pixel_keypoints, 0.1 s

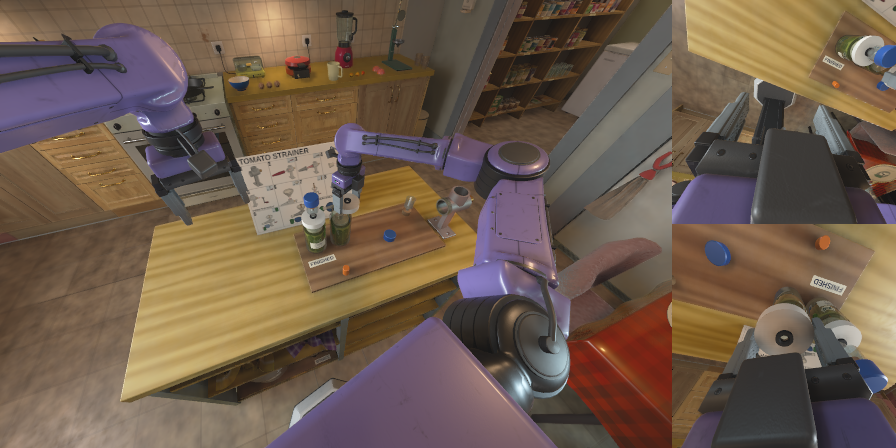R 36 -71 717, 0 65 76, -68 56 -48, 76. L -224 -36 419, 0 65 76, 84 -41 35, 94. Base. Camera 719, 0 -65 -76

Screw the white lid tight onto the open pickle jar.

R509418497515455497499476498 L348383498410454499347488499 B500500500
